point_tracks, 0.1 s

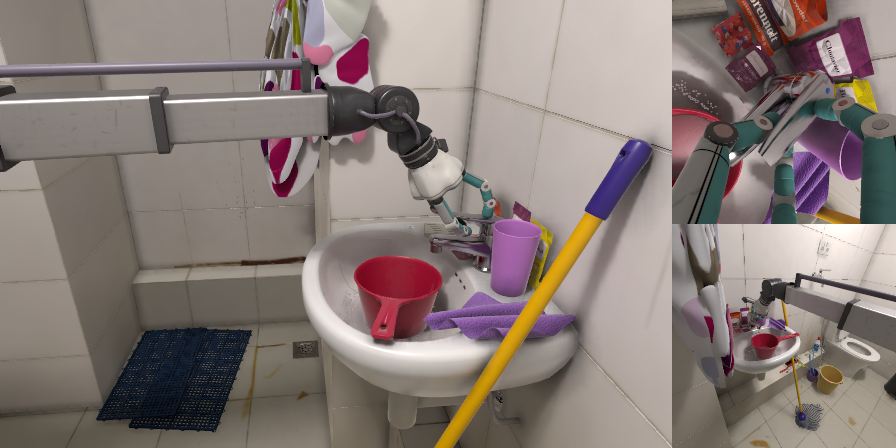R 226 1 782, 58 72 39, 50 6 -86, 26, tips 0 -11 147, 34 20 147, -10 6 146. Camera 1265, -1 -92 -40
0: (430.5, 170.7, 0.736)
1: (454.9, 222.5, 0.802)
2: (474.7, 224.2, 0.763)
3: (0.000, -0.011, 0.147)
4: (0.034, 0.020, 0.147)
5: (-0.010, 0.006, 0.146)

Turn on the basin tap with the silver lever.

0: (430.8, 166.0, 0.733)
1: (457.9, 218.9, 0.793)
2: (471.3, 220.0, 0.766)
4: (0.015, 0.008, 0.141)
